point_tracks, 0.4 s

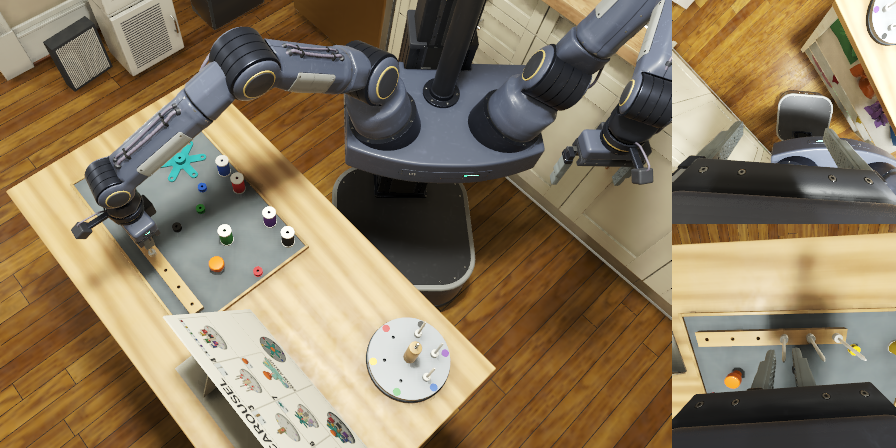R -398 30 1180, -4 45 89, -70 -65 30, 22. L 471 -87 1068, -5 45 89, -100 -1 -4, 110. Base. Camera 1185, 5 -45 -89
0: (126.4, 210.0, 1.073)
1: (149.1, 244.1, 1.173)
2: (136.8, 230.6, 1.186)
10: (617.1, 139.3, 0.961)
11: (551.9, 176.0, 1.065)
12: (619.7, 177.2, 1.071)
base: (0.000, 0.000, 0.000)

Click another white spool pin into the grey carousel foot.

0: (131.5, 218.7, 1.105)
1: (153.0, 251.2, 1.206)
2: (141.0, 238.1, 1.218)
10: (616.9, 139.3, 0.961)
11: (551.7, 176.1, 1.065)
12: (619.5, 177.2, 1.070)
